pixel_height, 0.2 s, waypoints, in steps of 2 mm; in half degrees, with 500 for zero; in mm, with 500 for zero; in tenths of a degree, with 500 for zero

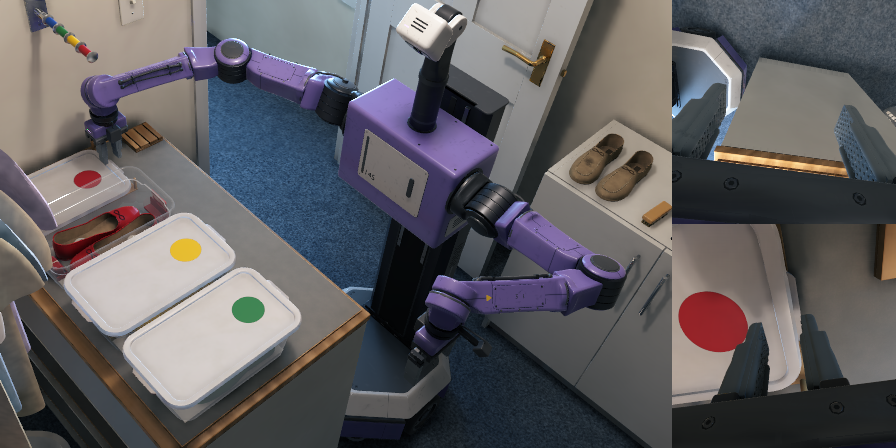R -458 1340 1475, 0 100 0, 71 0 71, 30. L 319 1224 809, 0 100 0, -71 0 -70, 94. Base. Camera 2204, 8 72 69, 99 -11 0

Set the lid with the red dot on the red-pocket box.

R110160420500500500500 L427361490 B500500500
